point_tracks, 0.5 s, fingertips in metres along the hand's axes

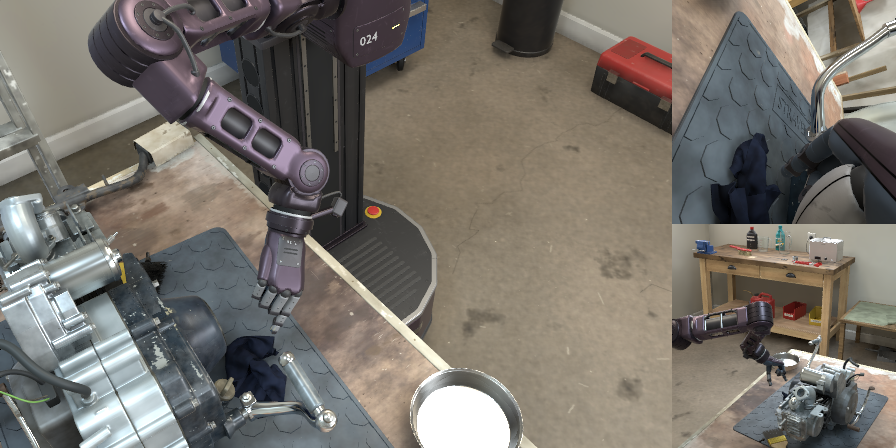R -90 117 924, -40 68 62, 17 72 -67, 44, tips 13 0 105, 13 75 107, 5 37 62, -8 34 55, -18 33 50. Camera 851, -1 -68 -74
0: (302.9, 250.3, 0.849)
1: (269.6, 287.1, 0.945)
2: (274.4, 322.8, 0.902)
3 thumb: (0.013, 0.000, 0.105)
4 index: (0.013, 0.075, 0.107)
5 middle: (0.005, 0.037, 0.062)
6 ring: (-0.008, 0.034, 0.055)
7 little: (-0.018, 0.033, 0.050)

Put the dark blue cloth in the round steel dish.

0: (294.2, 272.5, 0.847)
1: (261.9, 306.8, 0.943)
2: (266.0, 343.7, 0.900)
4 index: (0.013, 0.079, 0.105)
5 middle: (0.005, 0.037, 0.061)
6 ring: (-0.008, 0.034, 0.056)
